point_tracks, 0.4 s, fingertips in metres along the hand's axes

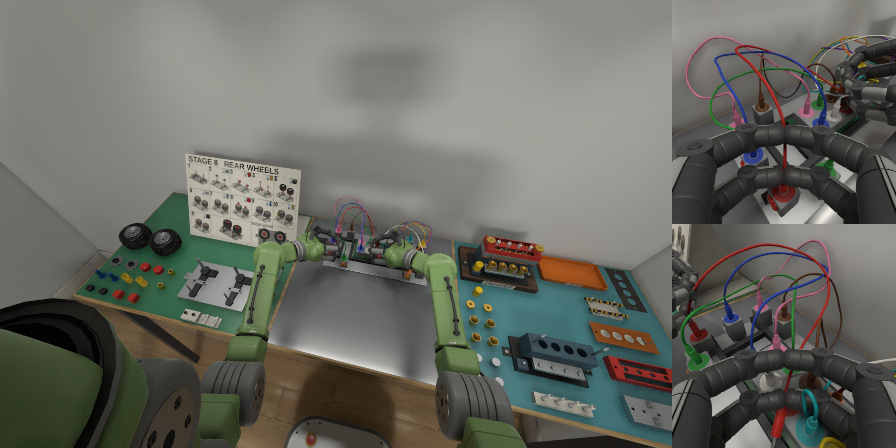R 130 68 883, -55 -20 81, 79 -46 41, 0, tips 18 -5 132, 18 6 131, -18 7 132, -18 -6 132. L -2 57 871, 68 -12 72, 63 59 -50, 0, tips 19 5 132, 18 -6 132, -18 -6 131, -18 7 131. Base. Camera 1631, 0 -67 -74
0: (400.5, 254.1, 0.785)
1: (371.5, 244.9, 0.878)
2: (375.9, 241.9, 0.887)
3 thumb: (0.018, -0.005, 0.132)
4 index: (0.018, 0.006, 0.131)
5 middle: (-0.018, 0.007, 0.132)
6 ring: (-0.018, -0.006, 0.132)
10: (306.6, 247.1, 0.784)
11: (336.2, 242.2, 0.866)
12: (332.4, 238.5, 0.876)
13 thumb: (0.019, 0.005, 0.132)
14 index: (0.018, -0.006, 0.132)
15 middle: (-0.018, -0.006, 0.131)
16 ring: (-0.018, 0.007, 0.131)
base: (0.000, 0.000, 0.000)

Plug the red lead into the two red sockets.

0: (400.3, 254.6, 0.789)
1: (371.4, 245.4, 0.882)
2: (375.7, 242.5, 0.890)
3 thumb: (0.018, 0.000, 0.128)
4 index: (0.018, -0.001, 0.127)
5 middle: (-0.018, -0.002, 0.127)
6 ring: (-0.018, 0.002, 0.127)
10: (307.1, 250.8, 0.795)
11: (336.3, 246.3, 0.877)
12: (332.5, 242.6, 0.887)
13 thumb: (0.019, -0.007, 0.123)
14 index: (0.018, 0.012, 0.119)
15 middle: (-0.018, 0.012, 0.119)
16 ring: (-0.018, -0.013, 0.119)
